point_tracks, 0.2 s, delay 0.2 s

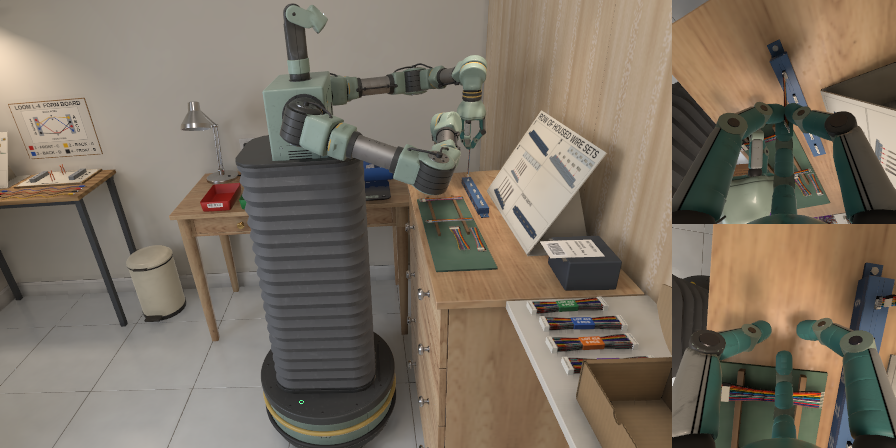R 348 -148 1541, 10 59 80, 92 25 -30, 29, tips 0 -22 147, 20 11 146, -20 12 147. L 447 -266 1537, 8 88 46, 99 -11 2, 0, tips 0 9 146, 6 -3 146, -7 -4 146. Base. Camera 1588, -9 -89 -45
0: (441.7, 153.4, 1.445)
1: (431.3, 177.2, 1.548)
2: (445.8, 180.4, 1.534)
3: (0.000, -0.022, 0.147)
4: (0.020, 0.011, 0.146)
5: (-0.020, 0.012, 0.147)
10: (470.3, 107.7, 1.481)
11: (471.3, 143.2, 1.537)
12: (465.4, 143.8, 1.537)
13: (0.000, 0.009, 0.146)
14: (0.006, -0.003, 0.146)
15: (-0.007, -0.004, 0.146)
base: (0.000, 0.000, 0.000)

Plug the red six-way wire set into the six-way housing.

0: (441.8, 153.4, 1.445)
1: (431.3, 177.2, 1.549)
2: (445.9, 180.5, 1.534)
3: (0.000, -0.023, 0.147)
5: (-0.020, 0.011, 0.146)
10: (470.3, 106.0, 1.479)
11: (472.2, 141.5, 1.535)
12: (464.4, 142.3, 1.534)
13: (-0.001, -0.009, 0.135)
14: (-0.004, 0.010, 0.137)
15: (0.007, 0.011, 0.134)
